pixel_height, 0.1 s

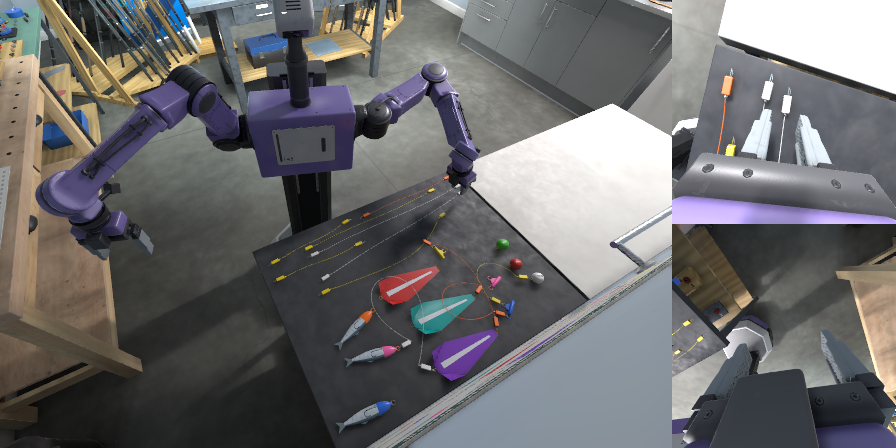R -510 661 400, 0 100 0, -99 0 -14, 94. L 479 885 823, 28 94 19, 56 0 -83, 34. Base. Camera 934, 0 81 59, 100 -1 0

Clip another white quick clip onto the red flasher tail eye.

R125250273 L463186035500499500489 B500500500
